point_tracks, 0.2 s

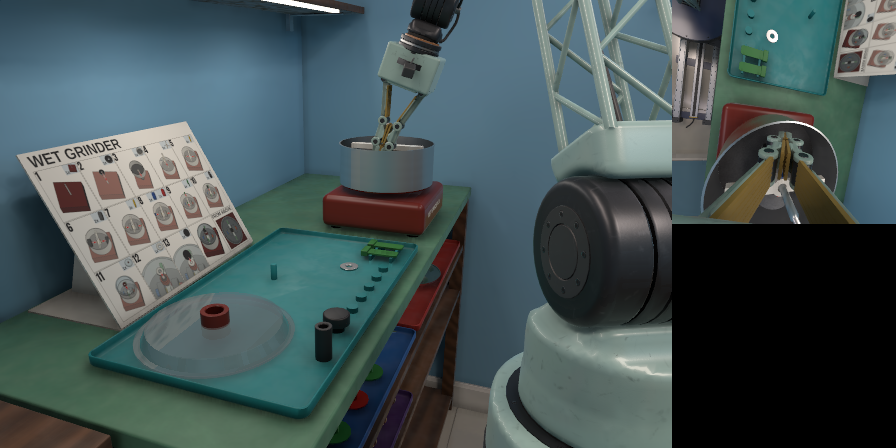R 103 -165 1224, -30 86 40, -89 -41 21, 0. Base. Camera 408, 0 -95 -31
0: (397.7, 102.6, 1.176)
1: (383.4, 153.7, 1.222)
2: (375.6, 150.4, 1.227)
base: (0.000, 0.000, 0.000)

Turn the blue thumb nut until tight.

0: (397.3, 105.8, 1.179)
1: (383.1, 156.7, 1.225)
2: (375.2, 153.3, 1.229)
